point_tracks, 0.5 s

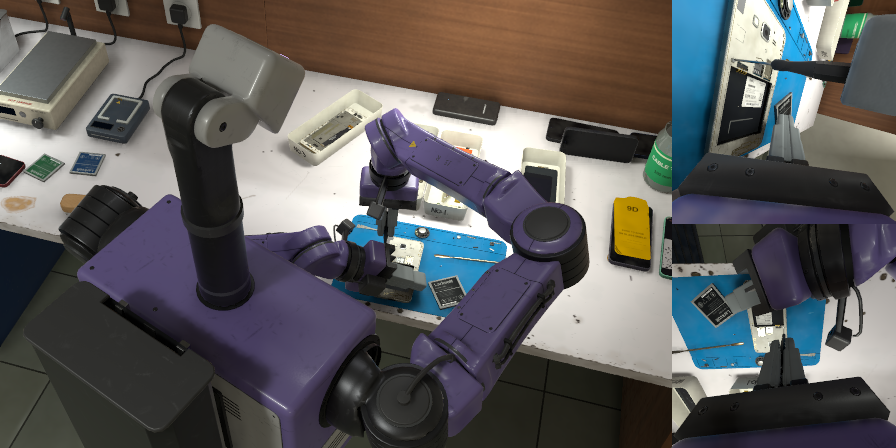R 88 4 1422, 0 66 75, -99 -8 7, 7. L 143 100 1422, 88 26 40, 47 -54 -69, 0. Base. Camera 1165, 0 -66 -75
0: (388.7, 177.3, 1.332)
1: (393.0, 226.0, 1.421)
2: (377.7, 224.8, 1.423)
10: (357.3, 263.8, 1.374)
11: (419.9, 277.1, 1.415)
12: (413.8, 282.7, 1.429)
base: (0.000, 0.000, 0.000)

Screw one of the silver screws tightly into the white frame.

0: (389.5, 179.1, 1.333)
1: (388.7, 231.0, 1.417)
2: (384.0, 223.0, 1.430)
10: (357.3, 263.7, 1.374)
11: (419.9, 277.0, 1.415)
12: (413.8, 282.6, 1.429)
base: (0.000, 0.000, -0.001)
